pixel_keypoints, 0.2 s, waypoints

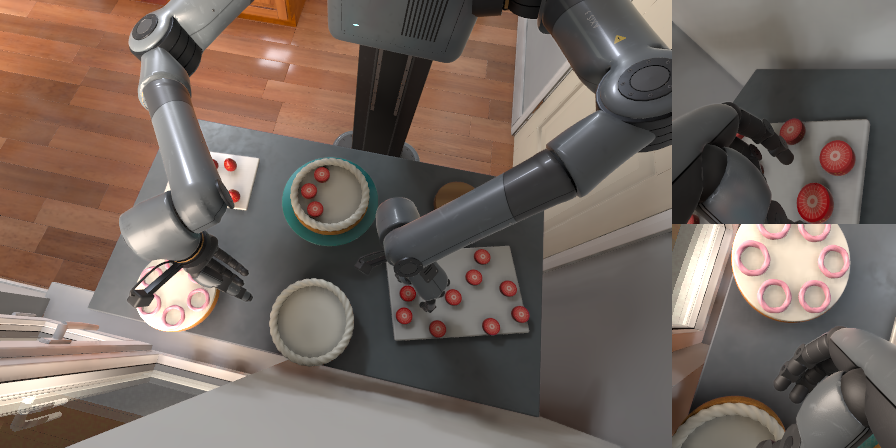R -179 121 620, 62 60 51, -56 -11 82, 46, tips 17 16 123, 26 78 125, 6 78 125, -15 78 121. L 169 142 727, 0 32 95, -72 -66 23, 35, tips 17 -11 124, 27 -81 125, 6 -44 75, -13 -40 67. Base. Camera 1614, 0 -33 -95

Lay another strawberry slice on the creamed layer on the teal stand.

R347543500407603503397591496t500500501i500500500m500500501r500499500 L590585516567587512585609515t500500500i500500500m500500500r500500500 B500500500
